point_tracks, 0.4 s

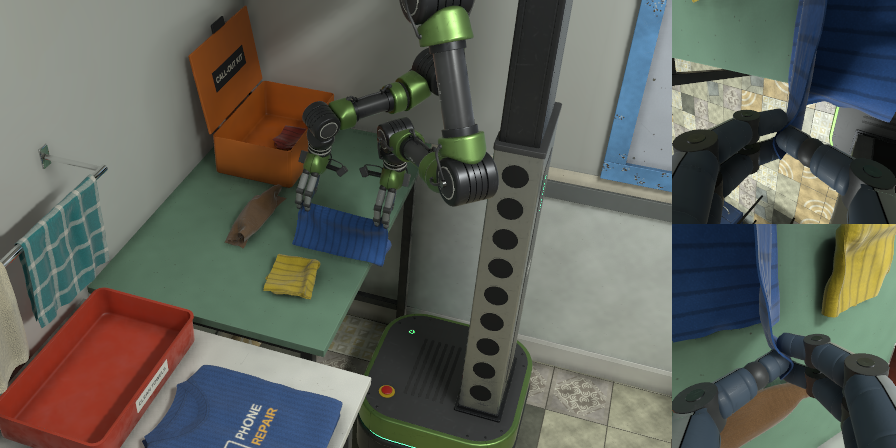R -81 -50 2213, -28 94 19, -24 13 -96, 0, tips 0 -4 142, 12 4 144, -12 4 145. L 117 -5 2155, -21 96 17, 28 -11 95, 0, tips 0 3 141, 12 -6 144, -12 -5 144. Base. Camera 1401, 1 -80 -60
0: (316.3, 159.0, 2.190)
1: (304.6, 203.2, 2.222)
2: (302.4, 204.0, 2.203)
3: (0.000, -0.004, 0.142)
4: (0.012, 0.004, 0.144)
5: (-0.012, 0.004, 0.145)
10: (392.2, 174.5, 2.134)
11: (382.5, 220.7, 2.165)
12: (380.7, 221.6, 2.146)
13: (0.000, 0.003, 0.141)
14: (0.012, -0.006, 0.144)
15: (-0.012, -0.005, 0.144)
base: (0.000, 0.000, 0.000)

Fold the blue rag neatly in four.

0: (318.6, 159.6, 2.224)
1: (308.2, 203.9, 2.252)
2: (306.0, 204.4, 2.233)
3: (0.000, 0.009, 0.135)
4: (0.012, -0.008, 0.139)
5: (-0.012, -0.007, 0.139)
10: (394.7, 175.2, 2.169)
11: (385.3, 221.0, 2.196)
12: (383.5, 221.7, 2.176)
13: (0.000, -0.007, 0.136)
14: (0.012, 0.004, 0.140)
15: (-0.012, 0.005, 0.139)
